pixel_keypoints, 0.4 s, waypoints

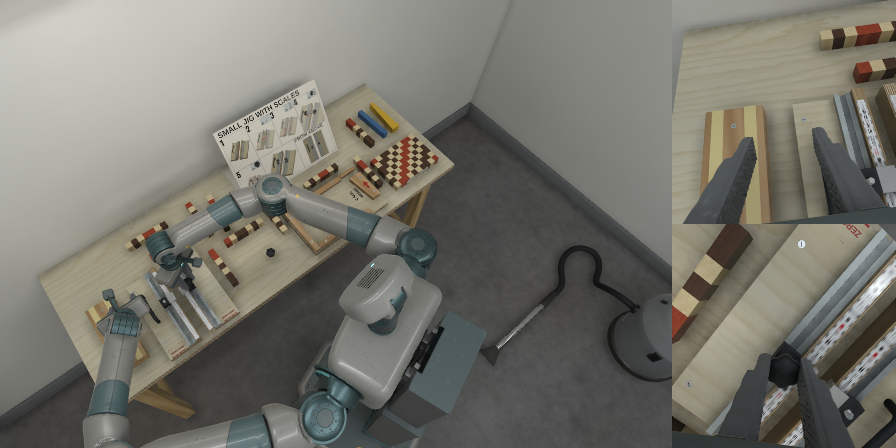R -477 186 1473, -2 47 88, -33 83 -45, 27. L -638 241 1374, -42 -8 90, 77 -55 31, 56. Base. Camera 1472, 2 -47 -88

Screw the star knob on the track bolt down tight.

R342563501358583494346585506 L288633500 B500500500
